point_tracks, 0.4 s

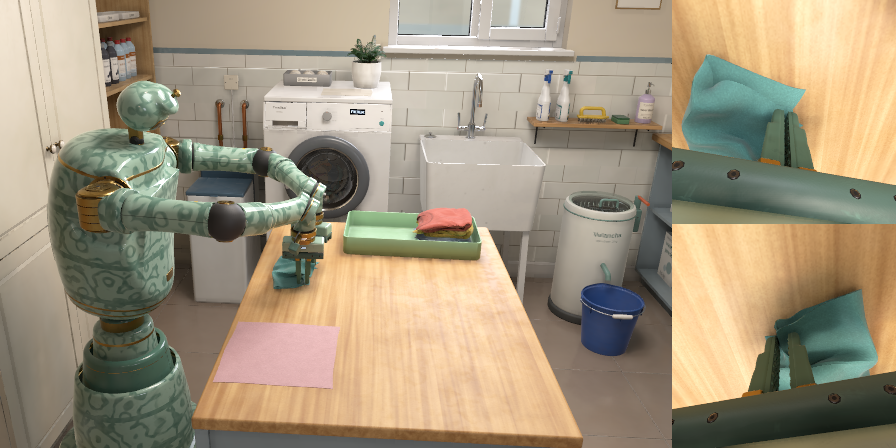R -91 152 1727, -3 92 40, -100 -3 -1, 11. L -73 112 1832, -2 95 30, 95 11 -31, 2. Base. Camera 778, 1 -93 -36
0: (302.4, 238.5, 1.679)
1: (307.7, 278.0, 1.727)
2: (296.5, 277.7, 1.727)
10: (310.3, 222.1, 1.796)
11: (313.7, 261.5, 1.829)
12: (306.6, 260.5, 1.835)
base: (0.000, 0.000, 0.000)

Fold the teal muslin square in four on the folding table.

0: (302.0, 239.1, 1.680)
1: (305.3, 278.6, 1.727)
2: (298.1, 278.4, 1.727)
10: (310.5, 223.2, 1.797)
11: (314.4, 262.6, 1.830)
12: (306.3, 261.5, 1.838)
